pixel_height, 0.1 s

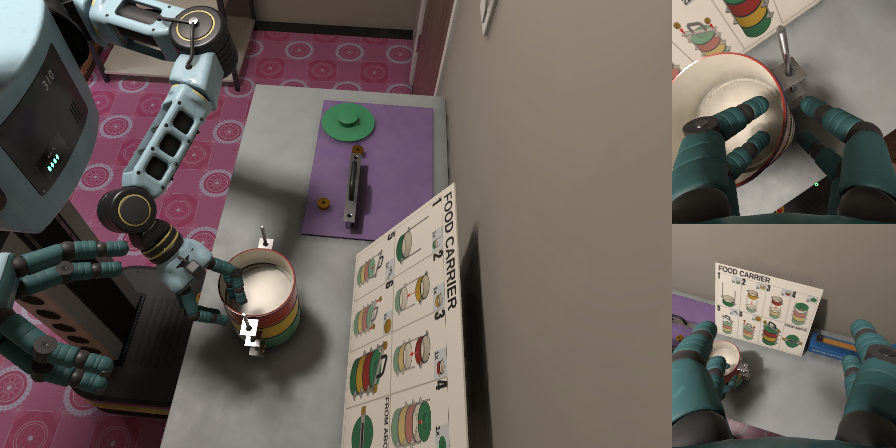R -226 463 202, 89 46 9, 16 -12 -98, 112, tips 19 -66 131, 19 66 131, -19 66 131, -19 -66 131. L -178 769 348, 55 77 -32, -63 14 -76, 27, tips 19 22 131, 19 -21 131, -19 -21 131, -19 21 131. Base. Camera 916, 0 83 55, 100 0 0

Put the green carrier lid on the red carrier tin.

R103311453500500500500 L218292180500500500537t500519500i500481500m500481500r500519500 B500500500
